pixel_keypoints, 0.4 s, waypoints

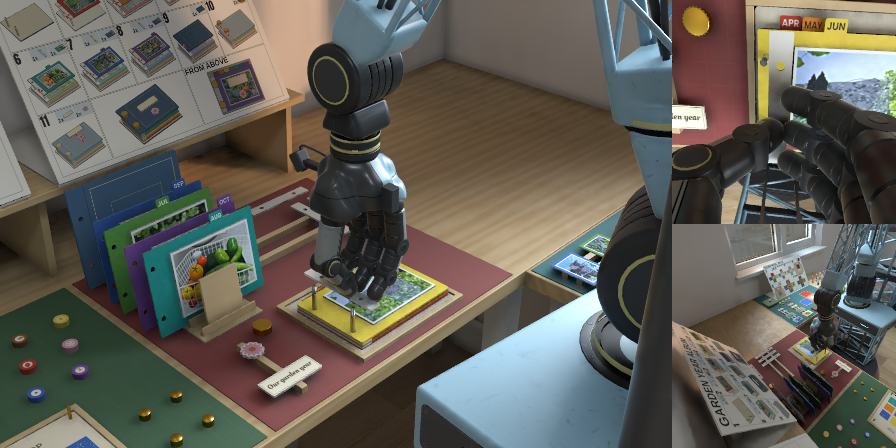R 23 68 1205, 0 87 50, 70 -36 61, 0, tips 0 -12 176, 30 6 178, 0 8 178, -30 6 178. Camera 747, 0 -86 -50

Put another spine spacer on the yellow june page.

R510473498504601498515592498t500509496i500496498m500494497r500495498
